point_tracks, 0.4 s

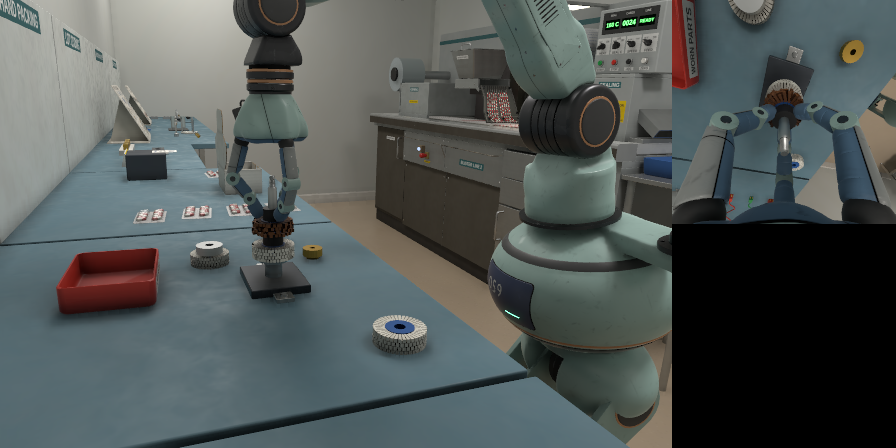R -85 -22 689, -1 97 25, 100 -1 10, 23, tips 0 -19 146, 18 11 146, -16 10 146. Base. Camera 264, 2 -97 -26
0: (269.9, 115.6, 0.658)
1: (255.6, 206.7, 0.687)
2: (287.7, 206.4, 0.691)
3: (0.000, -0.019, 0.146)
4: (0.018, 0.011, 0.146)
5: (-0.016, 0.010, 0.146)
base: (0.000, 0.000, 0.000)

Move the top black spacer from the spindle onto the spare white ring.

0: (269.9, 99.3, 0.653)
1: (261.2, 191.8, 0.682)
2: (282.2, 191.6, 0.685)
3: (0.000, -0.011, 0.143)
4: (0.010, 0.006, 0.142)
5: (-0.008, 0.004, 0.142)
